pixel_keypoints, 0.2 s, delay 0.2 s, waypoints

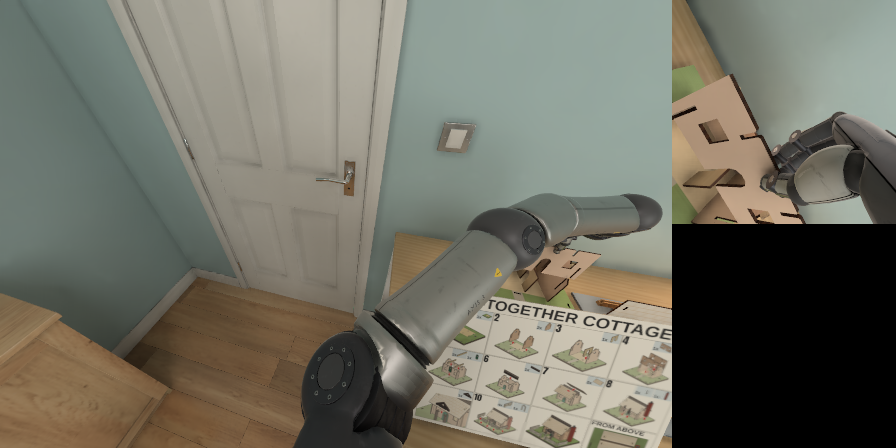R 565 61 577, 23 79 57, 18 -61 77, 0, tips 12 33 105, 20 46 105, 4 44 106, -9 36 47. Base. Head -75 40. Camera 631, 0 -76 -64

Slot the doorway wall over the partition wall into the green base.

R732477510718539503712528513t500514495i499495498m500491495r500499501 B500500500 E501500
